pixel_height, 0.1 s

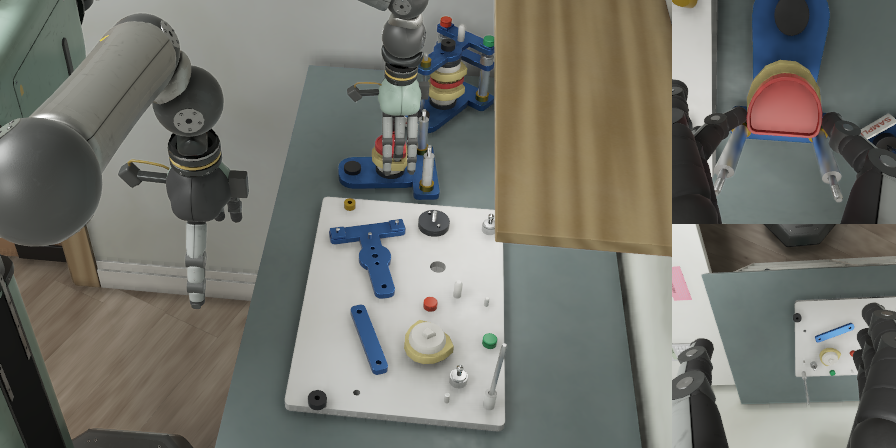R -163 844 823, 0 100 0, 9 0 100, 126, tips 0 -75 145, 23 74 147, 0 74 147, -23 74 147. L 112 1131 1397, -2 100 0, -4 0 100, 67, tips 0 44 145, 23 -86 142, 0 -41 147, -23 -79 145. Base. Camera 1223, 0 70 72, 100 0 0

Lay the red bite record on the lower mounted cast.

R207250379500500500500 L395139092500500500507t500505500i500498499m500495500r500497499 B500500500
